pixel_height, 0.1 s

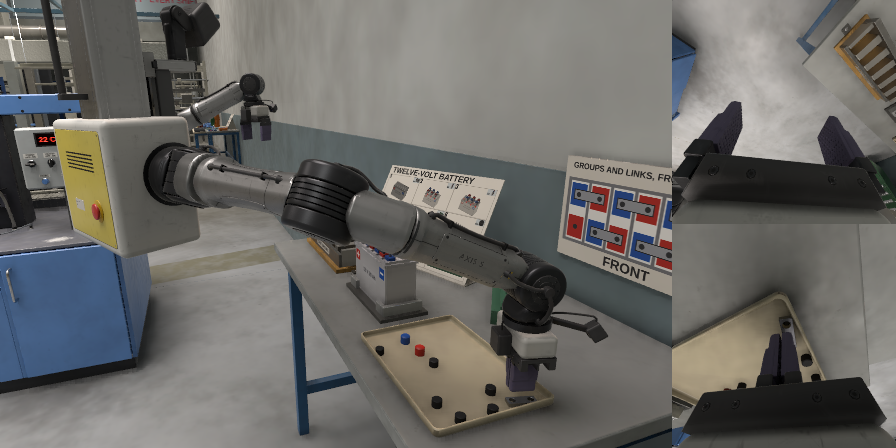R 282 436 597, 0 100 0, 4 0 -100, 1. L -281 110 1538, 0 100 0, 74 0 -68, 94. Base. Camera 477, -1 27 96, 100 3 0

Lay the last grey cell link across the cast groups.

R520387029500500500504 B500500500
